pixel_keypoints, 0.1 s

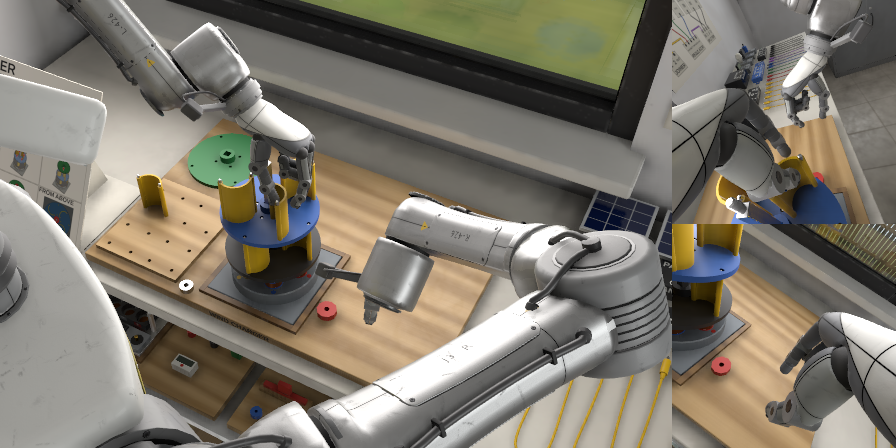R 58 117 1208, -16 64 75, 33 -68 66, 23, tips 14 24 134, 16 78 136, 7 46 80, -11 43 71. L -75 -38 1199, 1 86 52, -97 -12 21, 8, tips 16 -33 134, 17 -66 135, 7 -48 70, -11 -44 65. Camera 1086, 0 -70 -72

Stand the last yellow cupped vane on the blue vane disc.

R554541500533628501542601499t500499500i500500500m500500500r500500500 L442330486435441487456445487t500501500i500497500m500503505r500500506
